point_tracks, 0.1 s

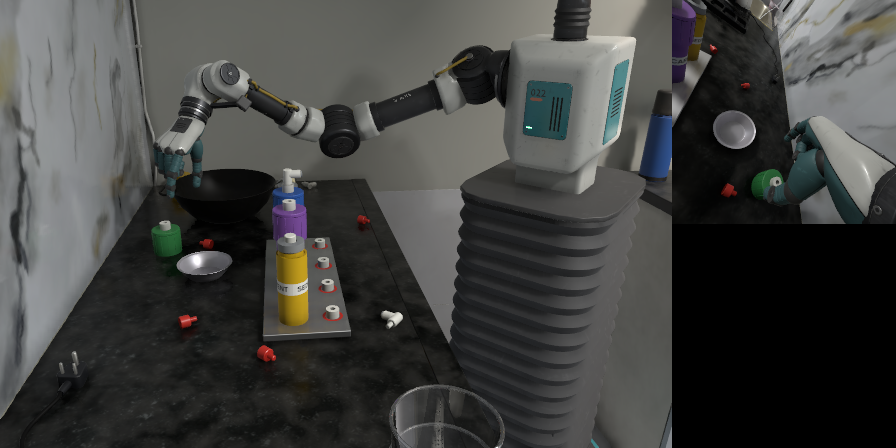R -309 -76 1129, -8 94 33, -33 29 -90, 51, tips 15 2 124, 15 92 125, 6 44 74, -10 40 66, -21 39 60. Base. Camera 503, 0 -93 -37
0: (182.4, 126.5, 1.089)
1: (192.8, 181.5, 1.161)
2: (172.5, 189.5, 1.097)
3: (0.015, 0.002, 0.124)
4: (0.015, 0.092, 0.125)
5: (0.006, 0.044, 0.074)
6: (-0.010, 0.040, 0.066)
7: (-0.021, 0.039, 0.060)
base: (0.000, 0.000, 0.000)

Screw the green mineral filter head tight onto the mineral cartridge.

0: (168.0, 132.6, 1.101)
1: (185.8, 186.3, 1.173)
2: (157.4, 194.1, 1.119)
6: (-0.010, 0.040, 0.065)
